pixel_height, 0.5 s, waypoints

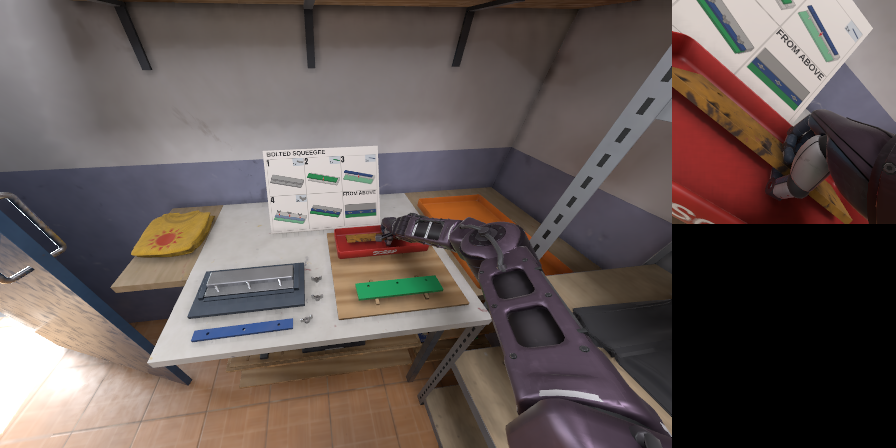R 174 536 604, -3 97 24, -10 -24 97, 0, tips 14 17 91, 16 27 73, 5 24 63, -7 24 63, -17 33 50. Base. Camera 556, 0 62 78, 100 0 0

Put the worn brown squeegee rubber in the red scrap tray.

R386240022490500499501t500501500i500500500m500500500r500500500l499500500 B500500500
